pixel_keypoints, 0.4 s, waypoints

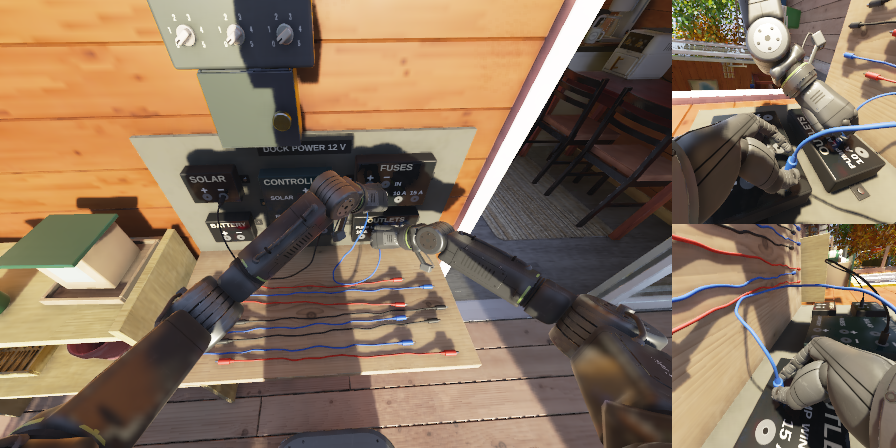R 124 50 737, -5 1 100, -100 6 -5, 1, tips 11 30 104, 13 49 106, 6 38 52, -9 36 47, -19 35 43. L 83 -45 631, -6 1 100, -100 6 -6, 14, tips 12 -22 104, 18 -56 105, 5 -41 75, -8 -34 55, -18 -33 49. Base. Camera 654, 0 -70 -72

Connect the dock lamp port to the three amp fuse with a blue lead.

R551529498543524498539524499t506522491i505477490r500500500l501499501 L542466499524473499540472500t500500500i500500500m500494508r500500500l500500500 B500500500
